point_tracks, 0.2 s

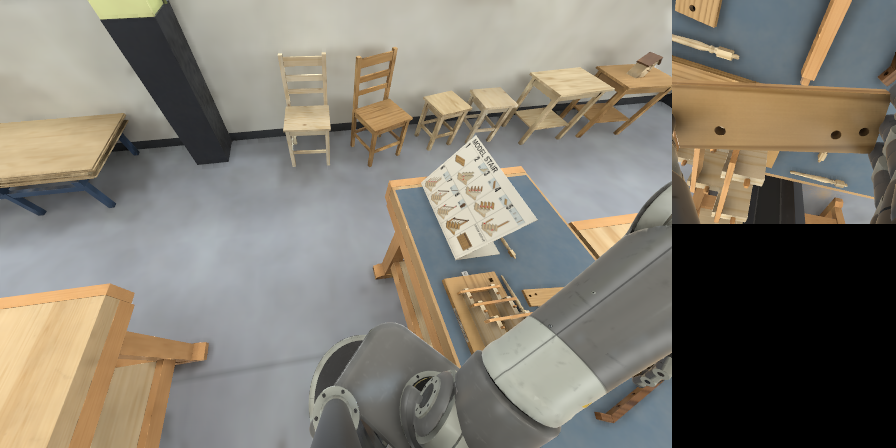R 711 290 596, -8 57 82, 41 77 -49, 152, tips 0 -102 171, 30 93 177, 0 93 176, -30 93 177. Base. Camera 867, 0 -54 -84
0: (669.4, 325.9, 0.497)
1: (579.4, 304.0, 0.638)
2: (646.6, 371.4, 0.553)
3: (0.000, -0.102, 0.171)
4: (0.030, 0.093, 0.177)
5: (0.000, 0.093, 0.176)
6: (-0.030, 0.093, 0.177)
base: (0.000, 0.000, 0.000)

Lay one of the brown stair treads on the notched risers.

0: (641.8, 308.2, 0.518)
1: (557.3, 293.9, 0.653)
2: (626.1, 349.4, 0.581)
3: (0.000, -0.087, 0.177)
4: (0.030, 0.085, 0.180)
5: (0.000, 0.085, 0.179)
6: (-0.030, 0.084, 0.180)
